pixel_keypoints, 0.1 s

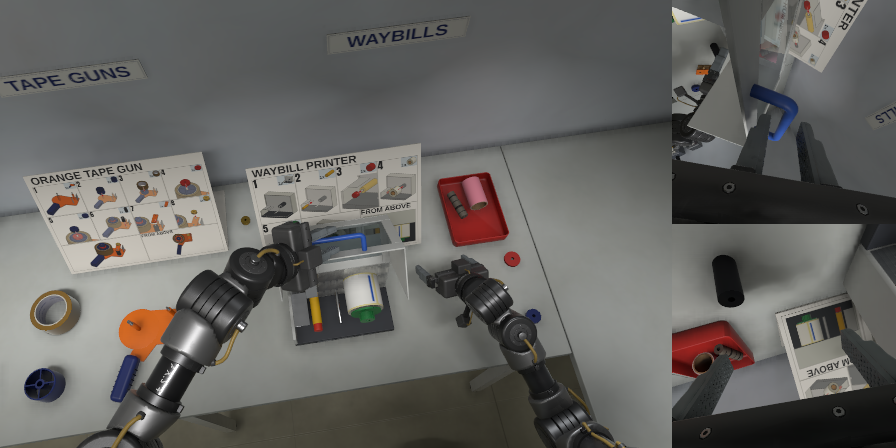R 258 100 1248, -27 -28 92, -96 19 -22, 110. L -11 30 942, 61 -26 75, -14 -97 -22, 28. Camera 1293, -2 -43 -90

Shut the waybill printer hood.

R629589500 L454549513
